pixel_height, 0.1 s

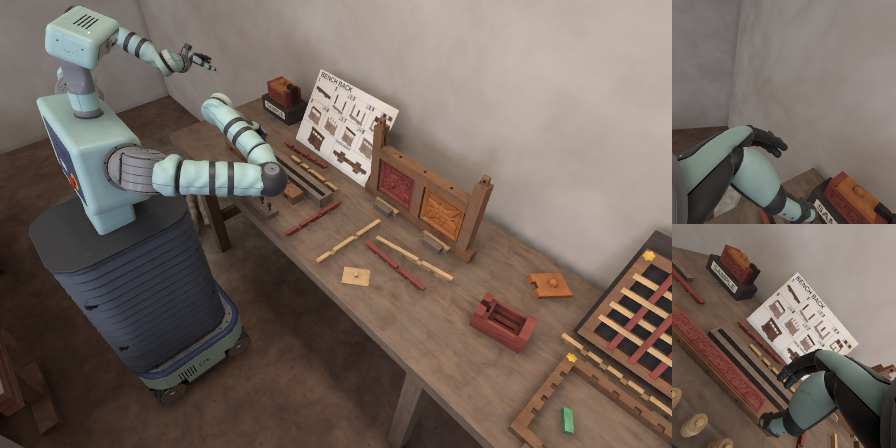R -277 788 1119, 0 100 0, 75 0 66, 42, tips 13 12 104, 20 67 105, 5 67 105. L -486 700 1529, 78 50 38, 44 0 -90, 70, tips 13 2 104, 20 -80 105, 6 -80 105. Base. Camera 1001, 0 72 69, 100 0 0

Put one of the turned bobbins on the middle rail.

R252145213500500500501t500500500i500500500m500499500 L210063301500500500501t500500500i500500500m500499500 B472540500
